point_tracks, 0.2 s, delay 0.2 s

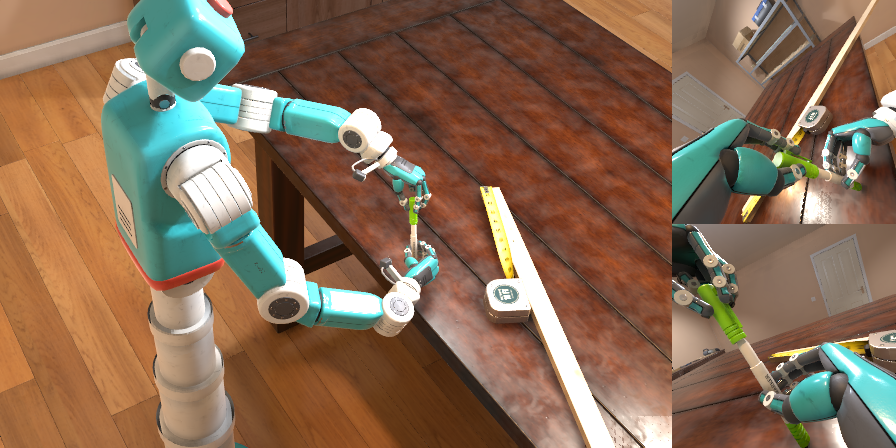R 146 41 1587, -16 -58 80, 96 -27 -1, 8, tips 10 17 83, 13 36 82, 3 34 83, -8 33 81, -18 31 73. L 135 -31 1537, 16 87 47, -93 -2 37, 7, tips 9 -21 82, 16 -37 84, 5 -40 83, -6 -27 40, -14 -26 37. Camera 1199, 2 -71 -70
0: (432.4, 288.2, 1.491)
1: (408.5, 247.9, 1.587)
2: (423.6, 243.7, 1.587)
3: (0.010, 0.017, 0.083)
4: (0.013, 0.036, 0.082)
5: (0.003, 0.034, 0.083)
6: (-0.008, 0.033, 0.081)
7: (-0.018, 0.031, 0.073)
10: (403.2, 143.1, 1.481)
11: (404.4, 205.4, 1.542)
12: (419.5, 205.6, 1.532)
13: (0.009, -0.021, 0.082)
14: (0.016, -0.037, 0.084)
15: (0.005, -0.040, 0.083)
16: (-0.006, -0.027, 0.040)
17: (-0.014, -0.026, 0.037)

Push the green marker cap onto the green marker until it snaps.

0: (432.4, 288.2, 1.491)
1: (410.7, 247.3, 1.587)
2: (421.4, 244.3, 1.587)
3: (0.009, 0.026, 0.081)
4: (0.013, 0.034, 0.081)
5: (0.003, 0.031, 0.082)
6: (-0.009, 0.031, 0.080)
10: (403.6, 150.9, 1.489)
11: (406.8, 212.6, 1.549)
12: (417.8, 212.8, 1.542)
13: (0.011, -0.029, 0.080)
14: (0.015, -0.033, 0.082)
15: (0.004, -0.035, 0.081)
17: (-0.013, -0.026, 0.037)
